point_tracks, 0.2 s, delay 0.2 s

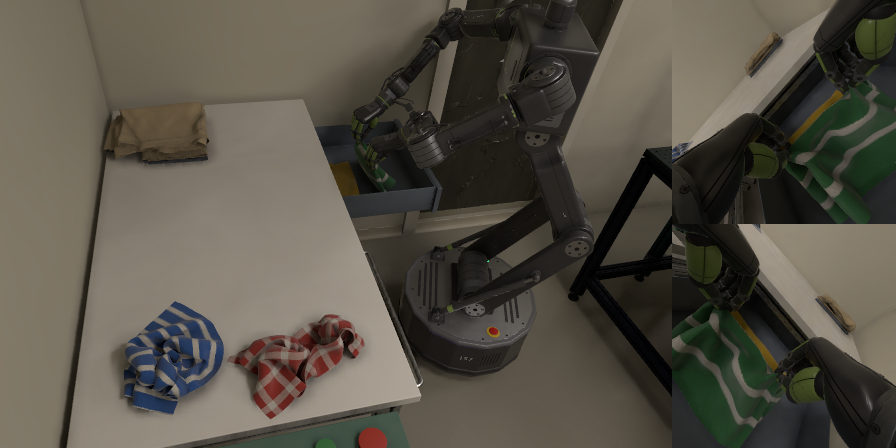R 89 -305 1852, -26 76 59, -80 17 -57, 0, tips 18 50 120, 23 60 127, 3 52 124, -13 49 122, -28 51 109. L 129 -199 1735, -26 76 60, 96 21 16, 0, tips 19 -50 120, 22 -63 126, 3 -56 125, -13 -52 122, -28 -54 109. Base. Camera 1759, 6 -75 -66
0: (370.0, 107.7, 1.781)
1: (362.1, 137.4, 1.858)
2: (357.8, 137.9, 1.846)
3: (0.018, 0.050, 0.120)
4: (0.023, 0.060, 0.127)
5: (0.003, 0.052, 0.124)
6: (-0.013, 0.049, 0.122)
7: (-0.028, 0.051, 0.109)
10: (385.1, 132.8, 1.663)
11: (376.4, 164.2, 1.737)
12: (370.7, 162.9, 1.734)
13: (0.019, -0.050, 0.120)
14: (0.022, -0.063, 0.126)
15: (0.003, -0.056, 0.125)
16: (-0.013, -0.052, 0.122)
17: (-0.028, -0.054, 0.109)
base: (0.000, 0.000, 0.000)

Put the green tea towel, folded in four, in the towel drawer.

0: (361.6, 113.0, 1.786)
1: (353.0, 142.5, 1.862)
2: (348.7, 142.8, 1.850)
3: (0.022, 0.081, 0.099)
4: (0.019, 0.030, 0.113)
5: (0.005, 0.043, 0.119)
6: (-0.013, 0.050, 0.122)
10: (376.1, 138.9, 1.669)
11: (366.7, 170.0, 1.741)
12: (361.1, 168.5, 1.738)
13: (0.021, -0.081, 0.099)
14: (0.019, -0.034, 0.113)
15: (0.005, -0.045, 0.119)
